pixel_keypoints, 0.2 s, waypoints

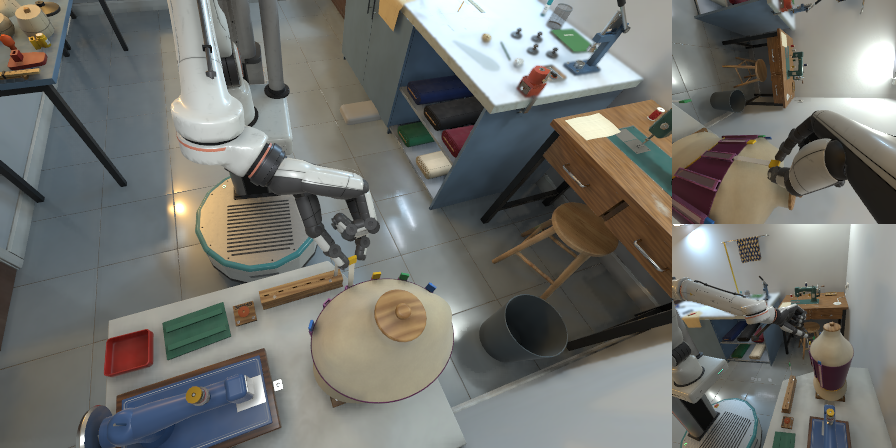R 25 55 537, 32 92 23, 88 -38 30, 0, tips 31 53 177, 31 87 178, 9 62 106, -14 57 94, -30 54 89. Camera 881, 7 -53 -84

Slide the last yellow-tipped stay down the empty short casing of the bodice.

R491449504508552503518544503t501507498i500494498m500500500r500500500l500500500
